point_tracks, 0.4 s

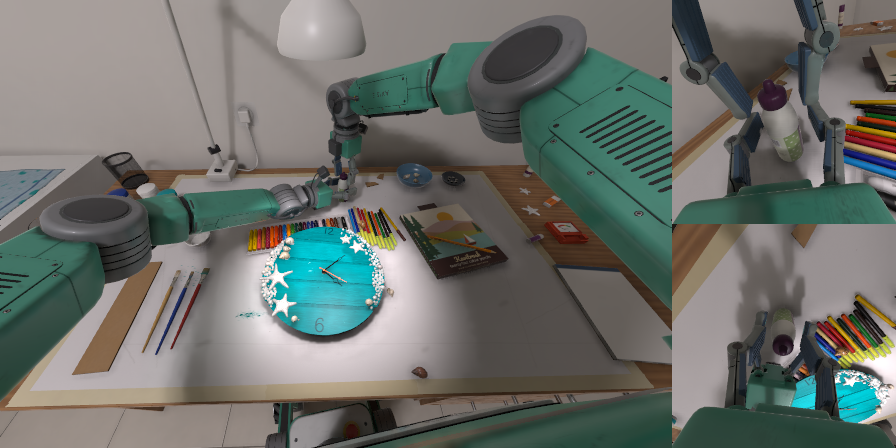R 26 -144 676, 0 67 74, 63 57 -52, 46. L 32 -120 707, 77 -29 57, 61 59 -53, 56. Base. Head -10 48. Camera 497, 0 -67 -74
0: (344.7, 137.4, 0.587)
1: (336.6, 170.3, 0.693)
2: (350.9, 180.4, 0.659)
10: (313.9, 193.3, 0.639)
11: (353.1, 191.2, 0.687)
12: (337.7, 179.1, 0.727)
base: (0.000, 0.000, 0.000)
head: (-0.171, 0.832)

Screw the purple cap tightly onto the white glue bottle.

0: (343.6, 137.6, 0.584)
1: (331.7, 175.3, 0.675)
2: (353.5, 175.9, 0.672)
10: (305.8, 193.9, 0.638)
11: (346.9, 194.2, 0.678)
12: (333.5, 181.0, 0.721)
